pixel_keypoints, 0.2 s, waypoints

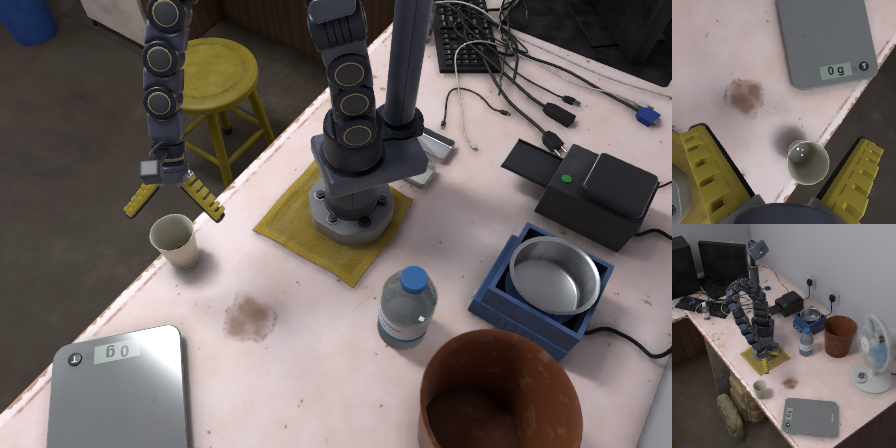R -238 -8 777, -3 92 39, -100 -4 3, 88. Camera 872, -1 -54 -84

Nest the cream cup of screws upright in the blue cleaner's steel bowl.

R329365553363485548301468557
